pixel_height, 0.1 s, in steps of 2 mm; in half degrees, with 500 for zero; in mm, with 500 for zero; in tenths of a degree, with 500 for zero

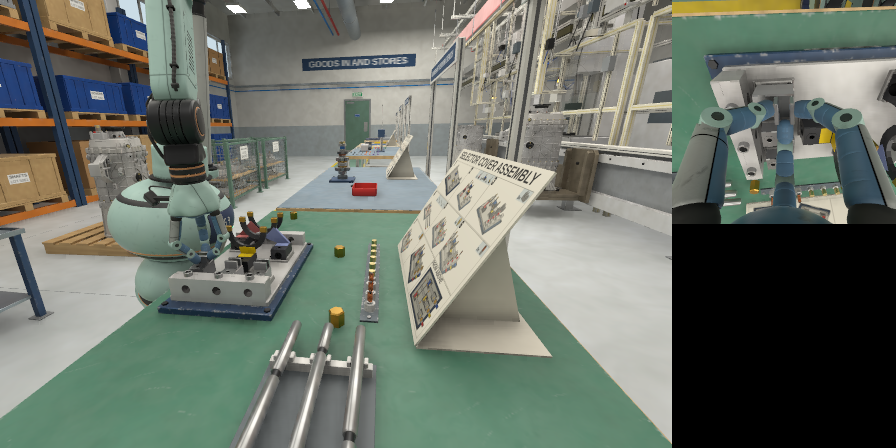R -266 238 583, 2 100 7, 64 -7 76, 16, tips 0 -18 145, 15 10 146, -10 7 143. Base. Camera 1120, 0 29 96, 100 2 0

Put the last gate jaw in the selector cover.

R204254440500500500485t501509496i489490493m503500499 B500500500
